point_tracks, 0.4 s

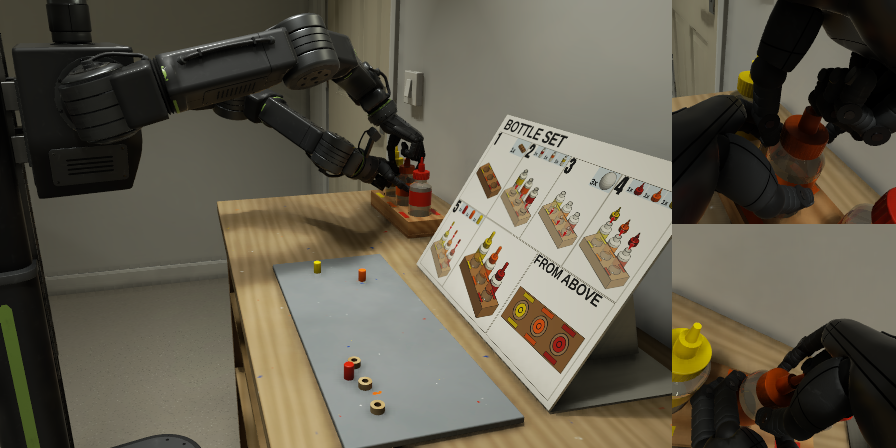R 151 -122 1225, 0 95 32, 99 4 -11, 21, tips 14 16 104, 15 64 106, 5 37 54, -8 34 48, -18 34 43. L 151 -85 1239, 82 56 13, -7 33 -94, 39, tips 13 -14 105, 20 -64 105, 5 -65 105, -9 -36 47, -18 -35 43. Base. Camera 406, 0 -94 -33
0: (407.5, 110.3, 1.186)
1: (395.5, 166.2, 1.228)
2: (414.8, 166.7, 1.223)
3: (0.014, 0.016, 0.104)
4: (0.015, 0.064, 0.106)
5: (0.005, 0.037, 0.054)
6: (-0.008, 0.034, 0.048)
7: (-0.018, 0.034, 0.043)
10: (359.6, 152.3, 1.223)
11: (405.0, 187.5, 1.211)
12: (403.8, 180.3, 1.266)
13: (0.013, -0.014, 0.105)
14: (0.020, -0.064, 0.105)
15: (0.005, -0.065, 0.105)
16: (-0.009, -0.036, 0.047)
17: (-0.018, -0.035, 0.043)
base: (0.000, 0.000, 0.000)

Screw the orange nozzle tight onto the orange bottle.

0: (406.9, 110.3, 1.185)
1: (397.9, 168.2, 1.210)
2: (411.1, 165.0, 1.238)
3: (0.013, 0.015, 0.104)
5: (0.005, 0.036, 0.053)
10: (359.8, 153.0, 1.223)
11: (404.9, 187.4, 1.218)
12: (404.1, 182.0, 1.260)
13: (0.015, -0.054, 0.089)
14: (0.018, -0.043, 0.099)
15: (0.004, -0.044, 0.098)
